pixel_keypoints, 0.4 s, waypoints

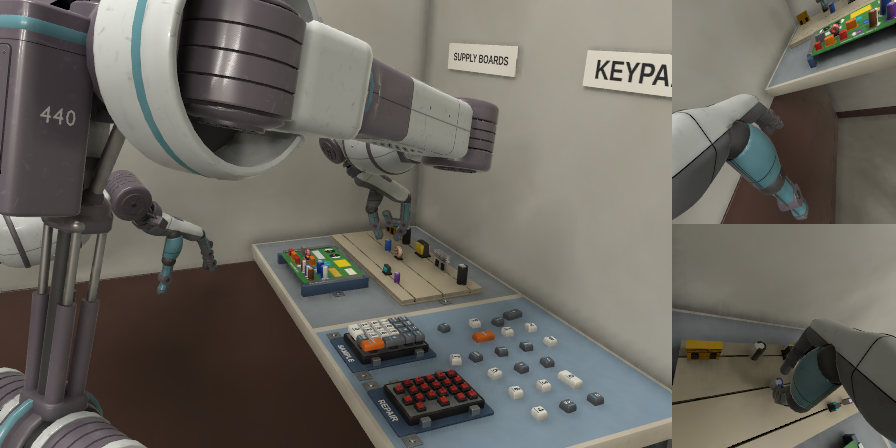R 128 22 1413, -2 95 32, 97 9 -23, 11, tips 21 36 153, 23 80 155, 8 54 93. L -341 117 1334, 0 93 37, -57 30 -76, 119, tips 21 14 152, 30 -130 154, 6 -130 154. Base. Camera 528, 2 -95 -32

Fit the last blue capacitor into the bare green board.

R553449503543518504558520503t500500500i501500500m500500500 L347502500i500500500m500500500 B499500500
